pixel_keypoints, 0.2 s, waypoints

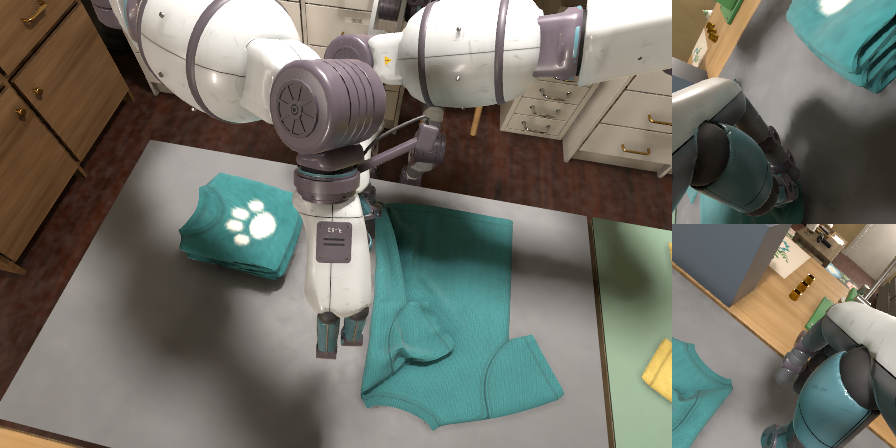R 8 101 522, -1 50 87, -4 87 -50, 46, tips 21 25 153, 30 91 155, 6 91 154. L 59 -35 773, 36 53 77, 29 -85 44, 0, tips 20 -49 154, 30 -63 155, 4 -60 154. Base. Camera 694, 0 -50 -87

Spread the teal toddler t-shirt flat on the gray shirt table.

R508560500506579502504661498t500500500i500500500m500499500 L508410501527465505524478504t505464484i498525488m503510494 B500500500
